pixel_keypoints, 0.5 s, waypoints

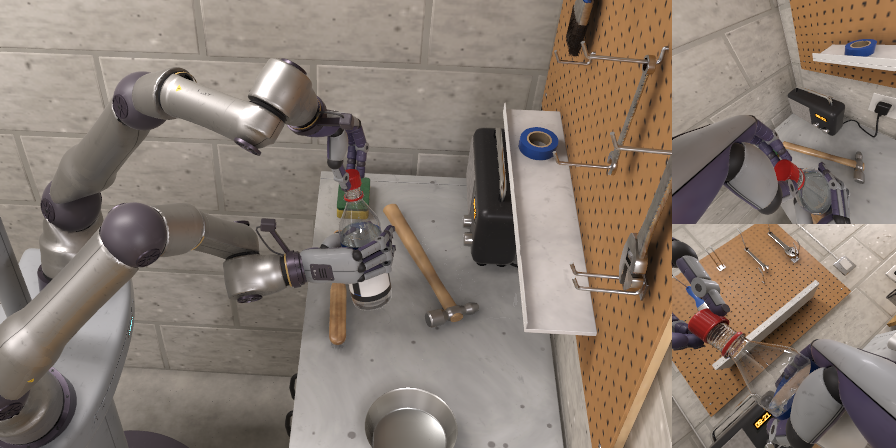R 78 13 1588, 73 -48 49, 66 30 -69, 34, tips 13 17 135, 24 71 138, 5 63 137, -14 72 133. L 23 -78 1496, 18 83 53, -42 55 -72, 25, tips 16 -34 136, 25 -74 137, 5 -75 137, -14 -71 134. Camera 1313, 0 -70 -72

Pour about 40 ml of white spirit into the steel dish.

R493558499535504496550514503t505523498i499485496m500495498r500500500 L499333501507435504515422497t508452473i497533486m500519492r500500500
